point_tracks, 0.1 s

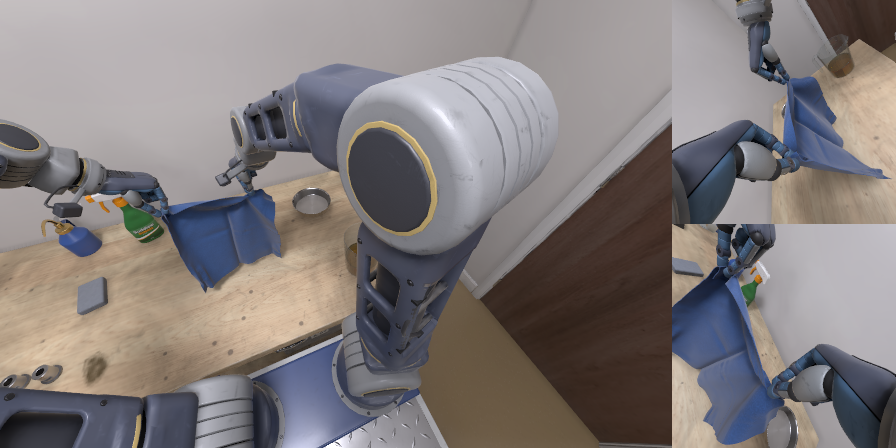R -209 -82 574, 0 66 75, -71 -53 46, 0, tips 12 34 106, 14 45 106, 5 38 53, -8 36 47. L -388 -28 522, 0 66 75, -66 57 -50, 0, tips 13 -37 104, 14 -48 106, 5 -38 53, -8 -36 47. Camera 681, 0 -66 -75
0: (231.9, 143.7, 0.483)
1: (250.3, 190.8, 0.569)
2: (245.8, 187.0, 0.578)
3: (0.012, 0.034, 0.106)
4: (0.014, 0.045, 0.106)
5: (0.005, 0.038, 0.053)
6: (-0.008, 0.036, 0.047)
10: (120.9, 164.2, 0.432)
11: (153.2, 212.9, 0.517)
12: (162.5, 208.0, 0.527)
13: (0.013, -0.037, 0.104)
14: (0.014, -0.048, 0.106)
15: (0.005, -0.038, 0.053)
16: (-0.008, -0.036, 0.047)

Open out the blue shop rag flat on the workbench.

0: (231.7, 142.0, 0.474)
1: (250.9, 190.2, 0.560)
2: (246.2, 186.2, 0.569)
3: (0.014, 0.055, 0.098)
4: (0.018, 0.025, 0.097)
6: (-0.008, 0.035, 0.048)
10: (117.8, 164.3, 0.425)
11: (151.4, 213.6, 0.510)
12: (160.9, 208.6, 0.520)
13: (0.015, -0.057, 0.095)
14: (0.017, -0.027, 0.096)
